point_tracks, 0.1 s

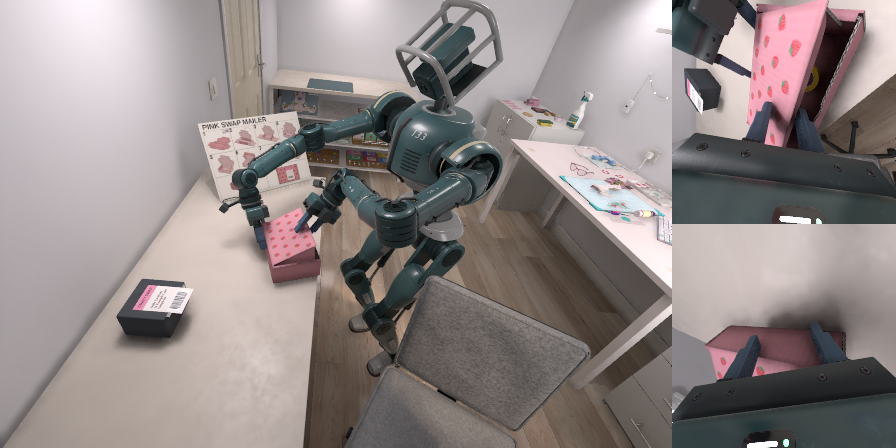R -243 58 1022, 17 94 28, -34 -21 92, 69. L -102 22 988, -64 71 30, 70 37 61, 34. Base. Camera 1551, 10 -79 -61
0: (251.1, 205.5, 0.988)
1: (262.0, 244.8, 0.981)
2: (258.5, 237.5, 1.063)
10: (326.5, 202.0, 0.952)
11: (309.0, 233.0, 1.004)
12: (295.8, 226.9, 0.971)
base: (0.000, 0.000, 0.000)

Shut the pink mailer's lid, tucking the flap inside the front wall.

0: (251.3, 205.8, 0.988)
1: (262.5, 245.0, 0.981)
2: (258.8, 237.8, 1.063)
10: (329.1, 206.6, 0.966)
11: (309.0, 236.2, 1.013)
12: (297.1, 229.5, 0.979)
base: (0.000, 0.000, -0.001)
